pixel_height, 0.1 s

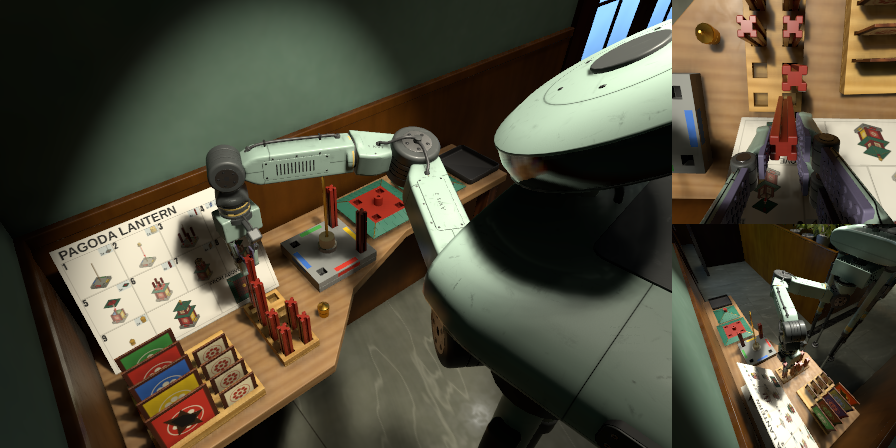R -222 709 700, 0 100 1, -80 0 -60, 21. Base. Camera 889, -2 66 75, 100 4 0

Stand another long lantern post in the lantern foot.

R259246197500500500489 B500500500
